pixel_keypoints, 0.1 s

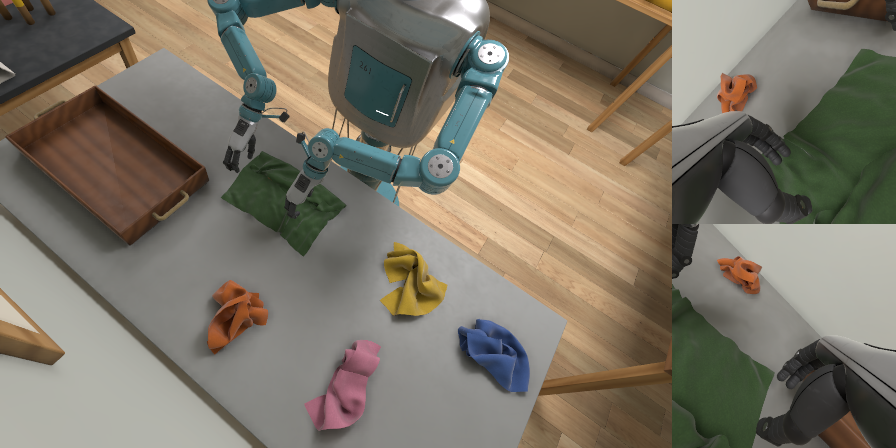R -280 -188 1096, -16 53 83, -52 67 -53, 50, tips 15 15 125, 21 80 126, 4 80 125. L -101 -64 1064, 2 32 95, 61 -76 24, 52, tips 15 -13 124, 21 -80 125, 4 -80 125. Base. Camera 1792, 12 -47 -87

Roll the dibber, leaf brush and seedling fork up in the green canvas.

R401382487413412492395435490t500499500i500500500m500501500 L464455486474469489457499479t500500500i500500500m500500500 B500500500
